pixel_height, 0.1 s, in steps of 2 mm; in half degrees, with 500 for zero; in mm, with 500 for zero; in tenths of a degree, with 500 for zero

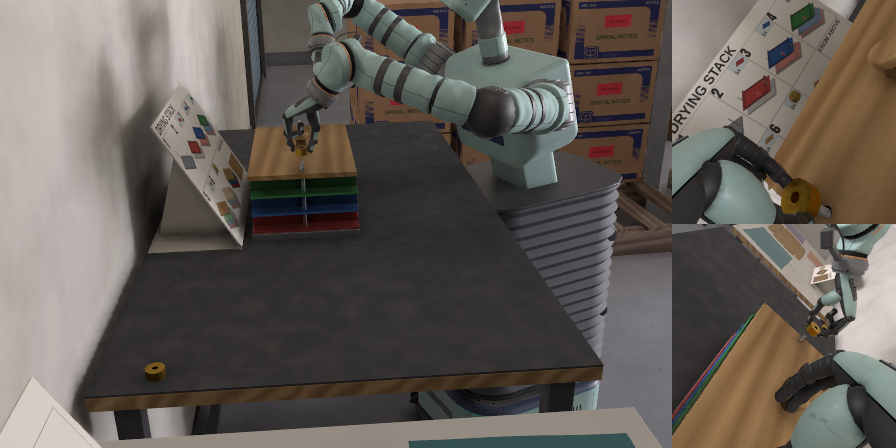R -36 398 1669, 0 100 -1, -15 -1 -99, 45, tips 13 11 105, 17 68 105, 3 68 105. L -84 429 1410, -1 100 0, 96 0 -29, 13, tips 12 -22 104, 13 -57 105, 5 -38 53. Base. Camera 1444, -1 39 92, 100 3 0

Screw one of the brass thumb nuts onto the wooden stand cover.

R325100523500500500501t500499500i500500500m500500500 L301147506500500500487t501483495i502516495m500500500 B500500500
